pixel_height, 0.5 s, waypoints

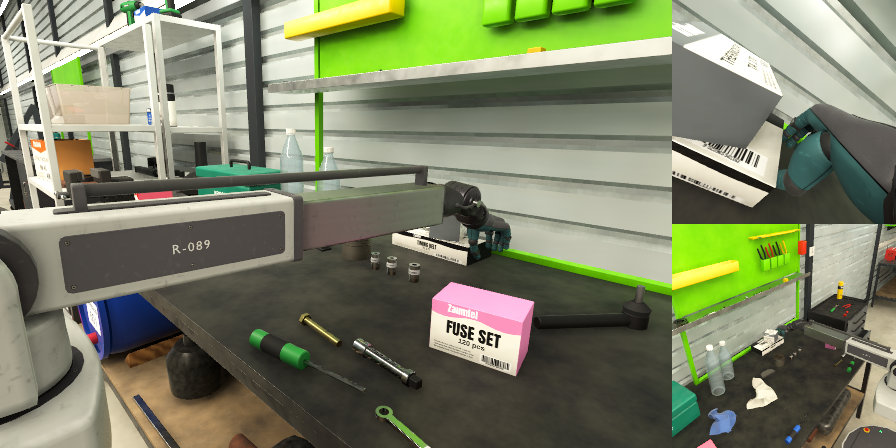R 382 309 965, 17 95 26, 79 -29 55, 40, tips 15 20 122, 21 75 123, 4 75 123, -13 76 119, -28 77 107. Camera 344, 0 24 97, 100 0 0

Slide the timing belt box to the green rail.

R462241035502493496499t500500500i500500500m500500499r500500500l500500500
